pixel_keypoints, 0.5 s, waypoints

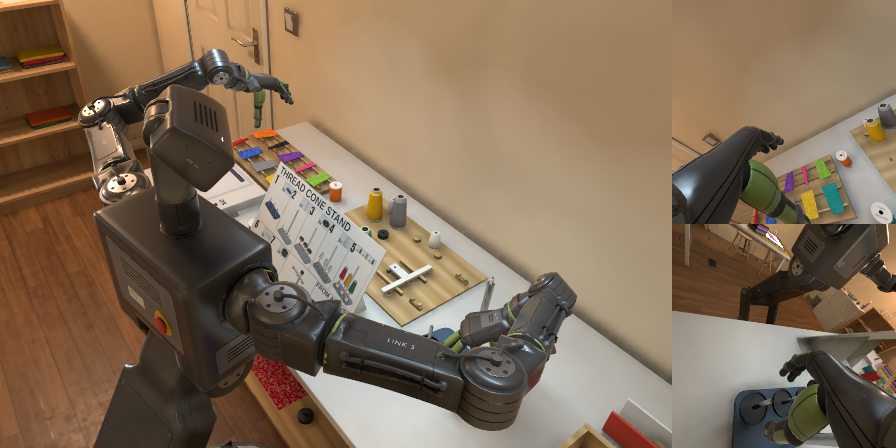R 272 278 1105, -2 79 61, -99 -10 10, 65, tips 15 7 124, 24 87 125, 6 87 125, -10 40 66, -22 39 59. L -166 -299 1487, 16 65 74, -68 62 -40, 96, tips 15 12 123, 21 -106 124, 4 -106 125, -13 -107 122, -28 -104 102. Base. Camera 1008, 2 -79 -61

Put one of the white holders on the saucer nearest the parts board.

R668529381680612388629603390t500500500i500500500m500500500r500500500l500500500 L426274500 B500500500
